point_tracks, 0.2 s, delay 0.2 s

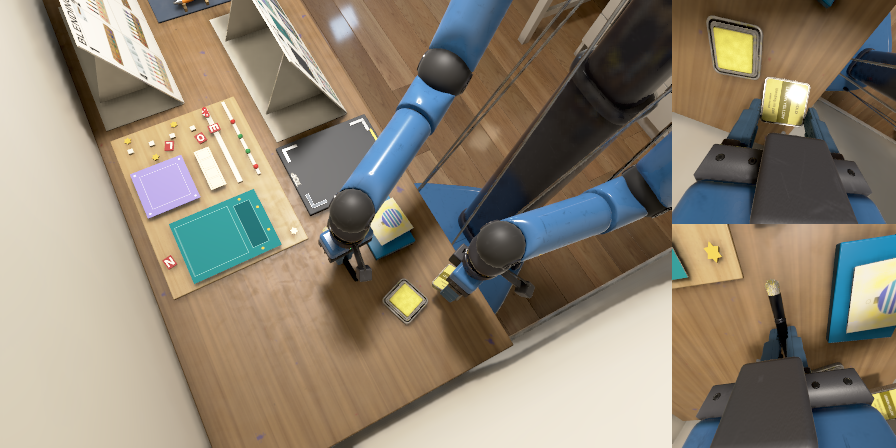R 13 65 1041, -6 39 92, 86 -45 25, 12. L 249 118 995, -6 38 92, 69 -65 32, 63. Base. Camera 1022, 6 -39 -92
0: (345.9, 232.6, 0.931)
1: (334.6, 257.3, 1.037)
2: (347.7, 250.2, 1.045)
10: (478.1, 263.1, 0.884)
11: (470.7, 267.3, 1.008)
12: (445.5, 295.7, 0.982)
base: (0.000, 0.000, 0.000)

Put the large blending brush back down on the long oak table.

0: (345.2, 237.4, 0.955)
1: (336.3, 259.3, 1.063)
2: (344.4, 254.9, 1.068)
10: (478.1, 263.0, 0.884)
11: (469.3, 268.8, 1.006)
12: (447.1, 293.8, 0.983)
